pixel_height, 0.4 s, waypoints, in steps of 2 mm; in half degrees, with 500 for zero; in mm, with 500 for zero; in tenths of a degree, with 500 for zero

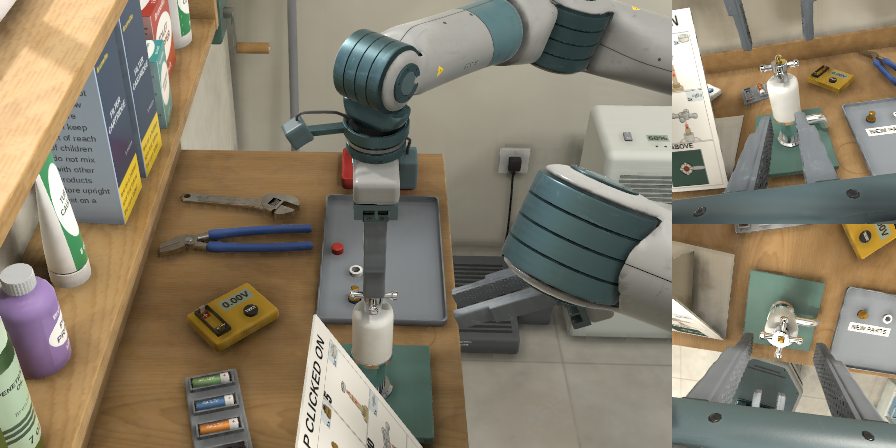R 37 705 803, 0 100 1, 2 -1 100, 70. L 149 765 794, -91 42 4, 4 0 100, 26. Base. Camera 1775, -1 62 78, 100 1 0

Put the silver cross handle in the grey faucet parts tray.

R372290516500494500500 L464305505500500500500 B500500500
